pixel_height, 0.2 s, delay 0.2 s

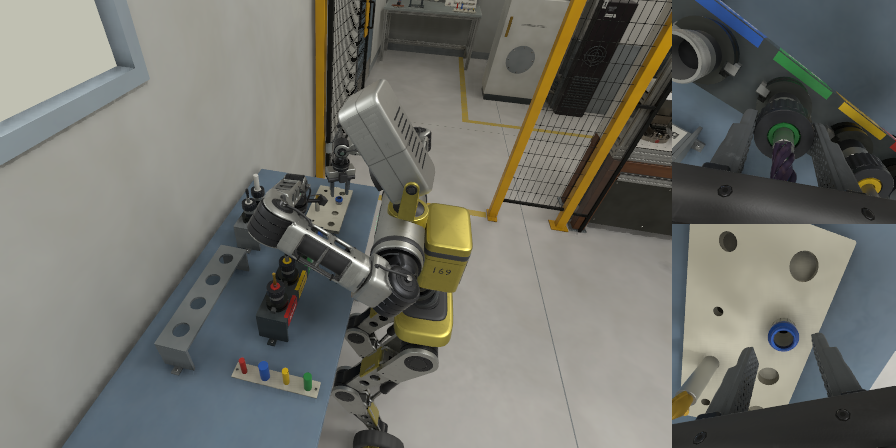R 43 907 1236, 0 100 0, 96 0 29, 51. L -97 806 843, 0 100 0, 18 0 -98, 49. Base. Camera 980, 2 66 75, 100 -3 0

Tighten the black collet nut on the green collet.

R339192072 L296238173499600499489 B500500500
